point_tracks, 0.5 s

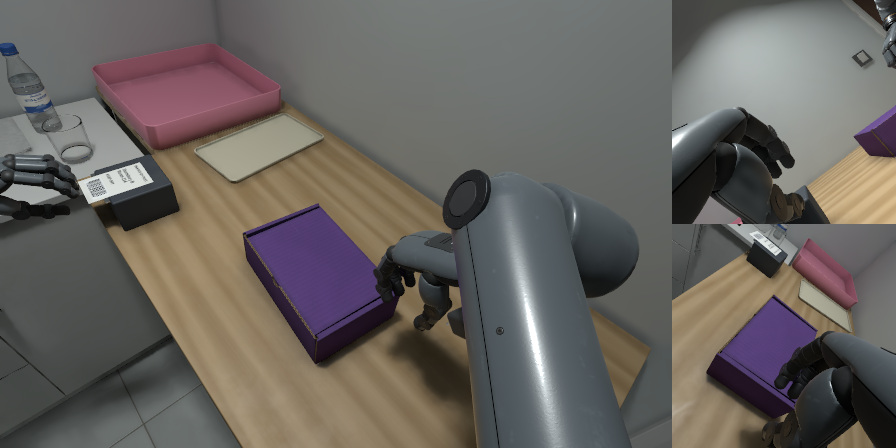R 88 101 467, -6 73 68, -57 -58 58, 35, tips 16 21 123, 26 72 124, 6 72 124, -15 73 121. L -451 -41 617, 69 21 70, -59 72 36, 27, tips 17 -25 124, 25 -68 124, 6 -68 125, -15 -69 121. Base. Camera 551, 8 -71 -70
0: (427.4, 235.8, 0.386)
1: (421.1, 319.9, 0.451)
2: (391.2, 288.7, 0.483)
3: (0.016, 0.021, 0.123)
4: (0.026, 0.072, 0.124)
5: (0.006, 0.072, 0.124)
6: (-0.015, 0.073, 0.121)
10: (-37.2, 177.1, 0.534)
11: (58.4, 208.9, 0.626)
12: (67.5, 187.9, 0.609)
13: (0.017, -0.025, 0.124)
14: (0.025, -0.068, 0.124)
15: (0.006, -0.068, 0.125)
16: (-0.015, -0.069, 0.121)
base: (0.000, 0.000, 0.000)

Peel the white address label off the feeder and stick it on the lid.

0: (427.5, 236.0, 0.386)
1: (421.2, 320.0, 0.451)
2: (391.3, 288.8, 0.483)
3: (0.016, 0.021, 0.124)
4: (0.026, 0.073, 0.124)
5: (0.006, 0.073, 0.124)
6: (-0.015, 0.074, 0.121)
10: (-51.4, 180.9, 0.553)
11: (43.1, 203.7, 0.656)
12: (50.6, 181.0, 0.642)
14: (0.025, -0.069, 0.124)
15: (0.006, -0.068, 0.124)
